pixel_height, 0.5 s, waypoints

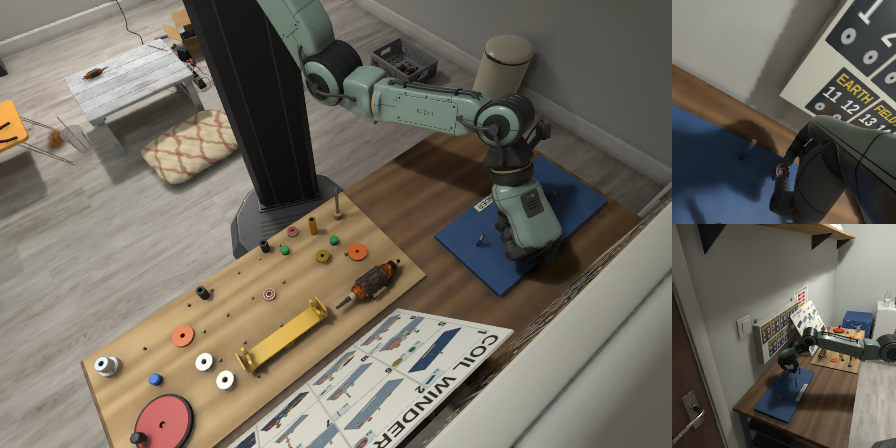R 313 632 341, 0 100 1, 43 1 -90, 7, tips 22 37 129, 24 74 131, 8 53 78, -13 50 69. Base. Camera 673, -4 84 54, 100 5 0

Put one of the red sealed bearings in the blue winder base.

R512249034500500500493t500504498i501496499m500500500r500500500 B500500500
